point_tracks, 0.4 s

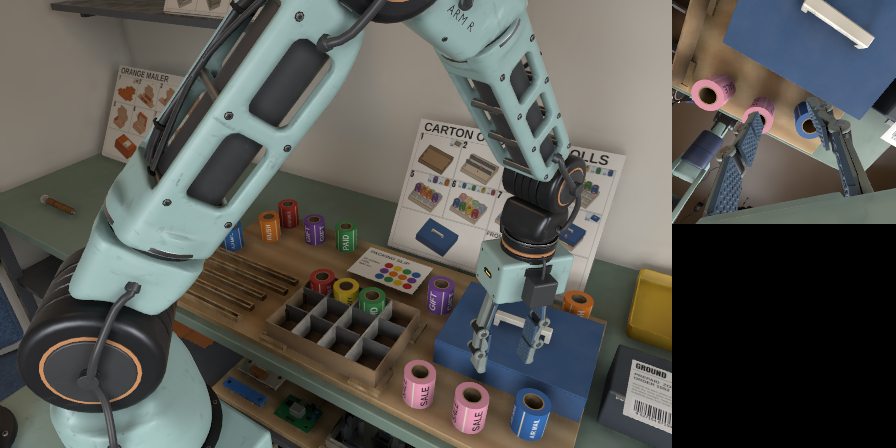R 239 183 706, 2 85 53, 98 -13 17, 60. Base. Camera 664, -3 -85 -53
0: (517.2, 285.7, 0.642)
1: (476.4, 356.0, 0.699)
2: (528.0, 346.2, 0.712)
base: (0.000, 0.000, 0.000)

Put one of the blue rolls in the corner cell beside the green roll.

0: (555.8, 318.6, 0.615)
1: (510.5, 389.1, 0.672)
2: (563.4, 378.2, 0.686)
